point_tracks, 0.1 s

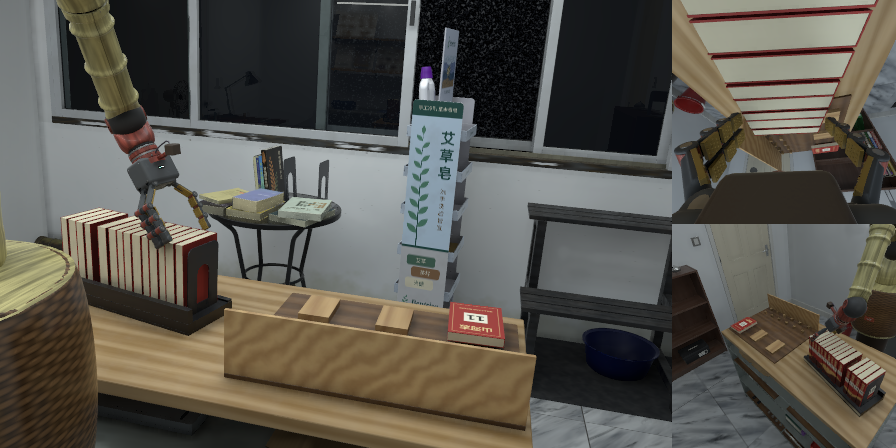R -318 23 1319, 46 89 -1, 45 -23 86, 124. Base. Camera 588, 5 -96 -27
0: (159.2, 184.0, 1.320)
1: (161.8, 242.8, 1.257)
2: (206.6, 226.1, 1.381)
base: (0.000, 0.000, 0.000)

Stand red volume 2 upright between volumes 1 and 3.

0: (159.7, 180.1, 1.317)
1: (162.1, 238.8, 1.254)
2: (206.9, 222.7, 1.378)
